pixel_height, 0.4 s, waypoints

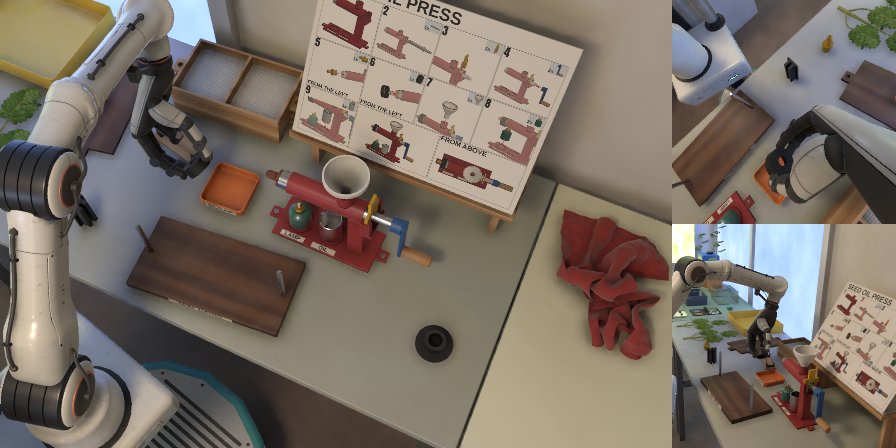R -292 1192 756, 61 66 -44, -76 65 -8, 44, tips 21 34 177, 34 100 178, 9 99 178, -14 61 79, -31 59 72. Base. Camera 1307, 0 89 46, 100 0 0

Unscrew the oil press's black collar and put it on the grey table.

R167160089536518536485t504536489i497482495m500483494r500500500l501500500 B500500500
